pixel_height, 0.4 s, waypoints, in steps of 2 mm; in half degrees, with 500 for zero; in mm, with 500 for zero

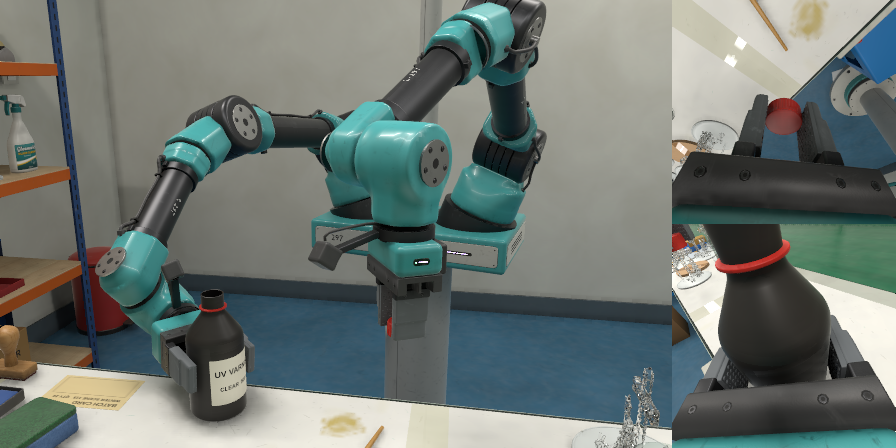R -150 349 652, 62 12 -77, -78 0 -63, 70. L 75 274 615, -1 100 -1, -29 1 96, 32. Camera 1163, 0 25 97, 100 0 0

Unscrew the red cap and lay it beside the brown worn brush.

R218364407500500500490 L434394399500500500468
